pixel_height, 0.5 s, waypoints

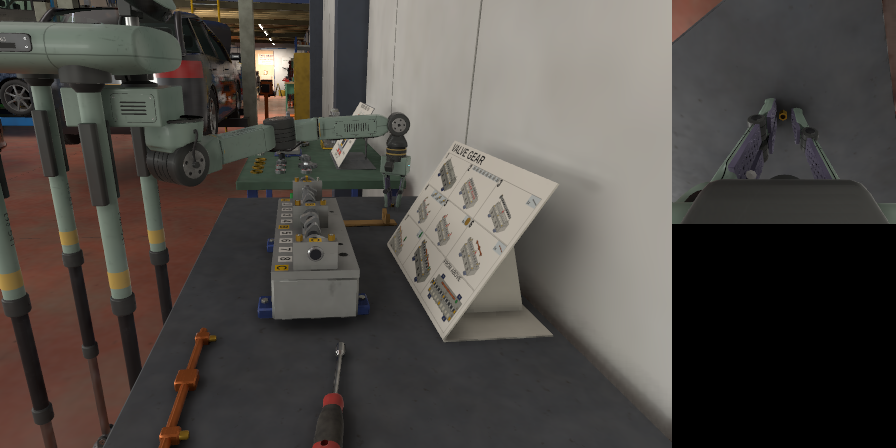R 193 398 1385, 0 100 0, 92 0 -40, 19. Base. Camera 418, 1 33 94, 100 -2 0

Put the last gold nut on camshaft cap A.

R392200020500500500481
